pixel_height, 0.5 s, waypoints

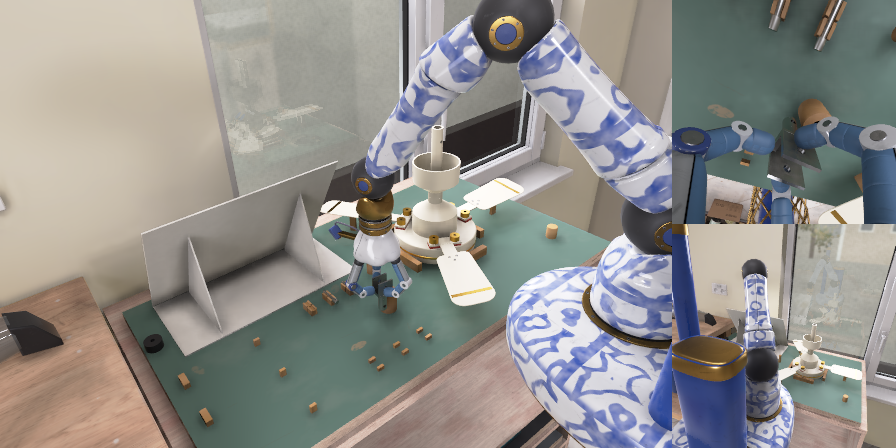R 37 636 780, 1 100 1, 89 -1 46, 23, tips 0 -18 130, 19 8 132, -19 8 132. Base. Camera 733, -4 52 85, 100 8 0

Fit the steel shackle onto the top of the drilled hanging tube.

R396207239500495499485t500500500i493499496m507499496 B500500500
